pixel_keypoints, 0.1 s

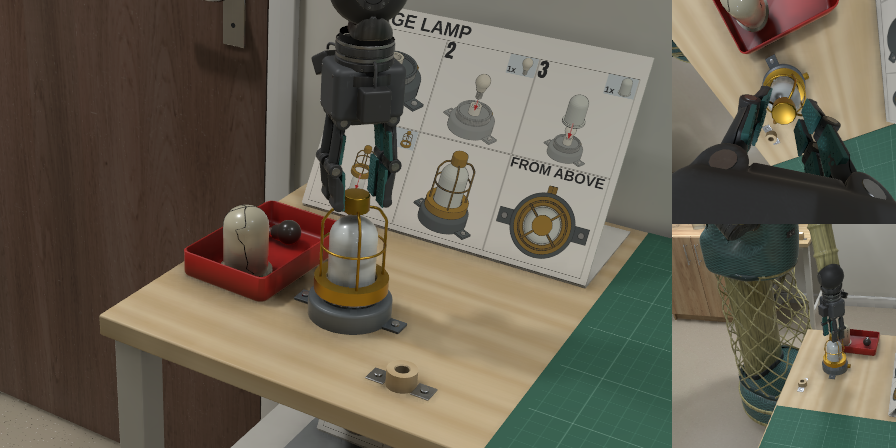R 24 -42 1256, -4 90 44, 95 -9 29, 42. Camera 678, 5 -90 -44

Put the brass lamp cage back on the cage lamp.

R525292500500454491539433508
